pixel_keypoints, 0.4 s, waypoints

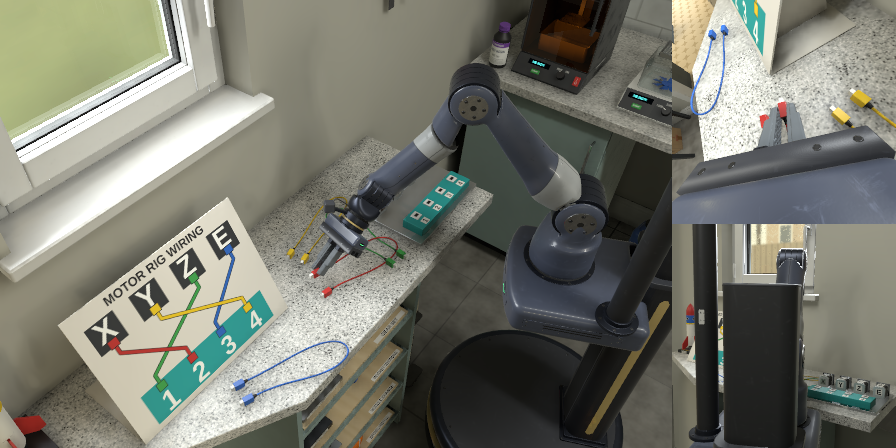R -38 103 1497, -58 80 12, -62 -54 58, 11. Base. Camera 1180, 0 -71 -71

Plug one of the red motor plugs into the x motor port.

R521464501493529502490523502 B500500500
